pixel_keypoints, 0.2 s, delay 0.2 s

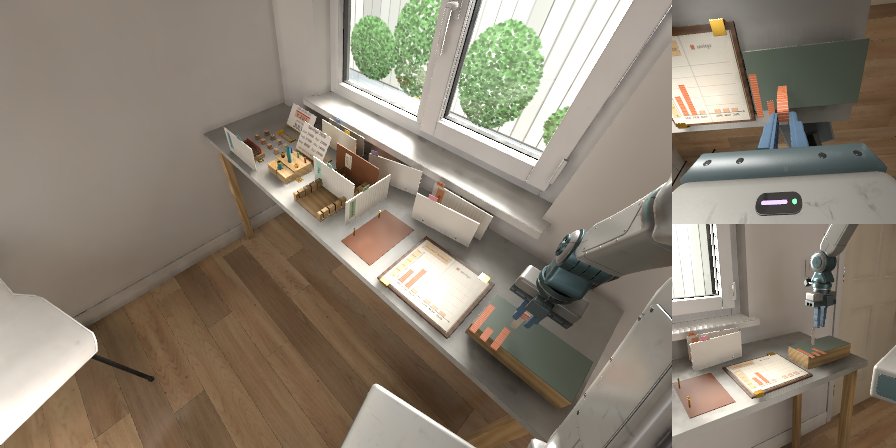R 401 200 653, 0 67 75, 67 56 -49, 15. Base. Camera 1540, 0 -67 -74

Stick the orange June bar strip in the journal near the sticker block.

R674546610646585592658596599 B500500500
